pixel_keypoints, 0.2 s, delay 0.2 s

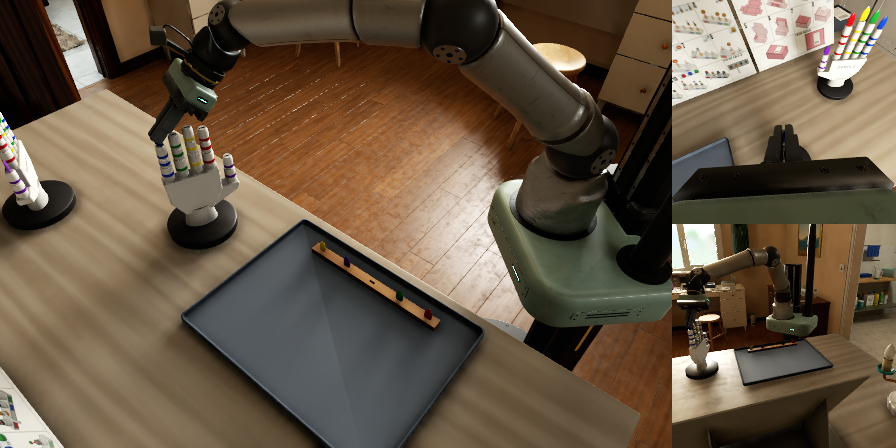R -305 -154 861, -63 73 27, -47 -63 62, 3. Base. Camera 743, 1 -70 -71

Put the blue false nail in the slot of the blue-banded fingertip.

R361286505324373507322365503 B500500500
